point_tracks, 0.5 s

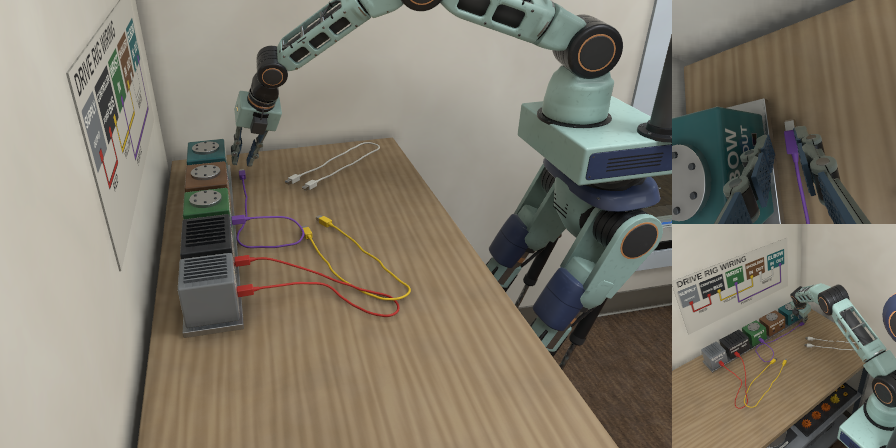R -229 -167 1458, -33 60 73, 93 7 36, 25. Base. Camera 649, -3 -86 -51
0: (253.6, 120.5, 1.371)
1: (233.4, 154.6, 1.450)
2: (251.4, 156.6, 1.466)
base: (0.000, 0.000, 0.000)

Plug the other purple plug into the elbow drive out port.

0: (255.2, 133.2, 1.387)
1: (234.7, 166.3, 1.466)
2: (252.4, 168.1, 1.483)
